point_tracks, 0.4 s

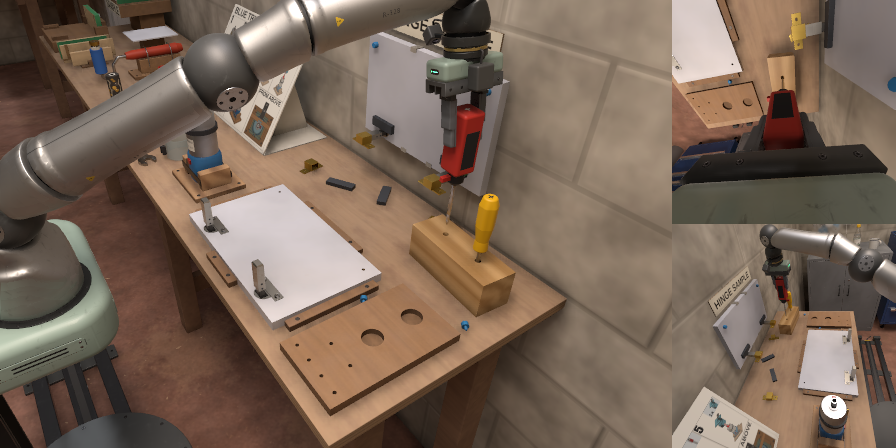R 200 -140 813, 8 89 45, 87 -28 40, 42. Camera 624, 1 -81 -58
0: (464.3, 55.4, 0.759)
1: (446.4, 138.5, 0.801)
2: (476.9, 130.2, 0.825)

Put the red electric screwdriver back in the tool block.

0: (463.3, 62.8, 0.764)
1: (447.5, 144.0, 0.809)
2: (472.9, 136.9, 0.830)
